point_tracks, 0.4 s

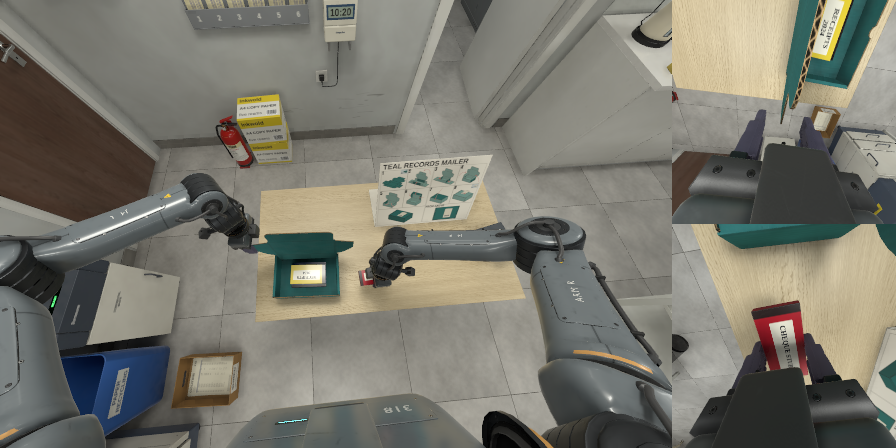R 143 191 818, 0 36 93, -13 -92 36, 54. L -272 60 735, 0 39 92, 4 92 -39, 50. Base. Camera 1746, 0 -36 -93
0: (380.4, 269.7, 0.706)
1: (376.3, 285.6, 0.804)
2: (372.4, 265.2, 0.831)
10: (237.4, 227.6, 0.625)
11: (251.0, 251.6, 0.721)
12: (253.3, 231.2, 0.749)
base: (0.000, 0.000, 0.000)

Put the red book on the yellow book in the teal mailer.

0: (346.9, 267.2, 0.708)
1: (346.3, 282.0, 0.808)
2: (344.4, 264.3, 0.831)
10: (237.4, 227.7, 0.625)
11: (251.0, 251.6, 0.722)
12: (253.3, 231.3, 0.749)
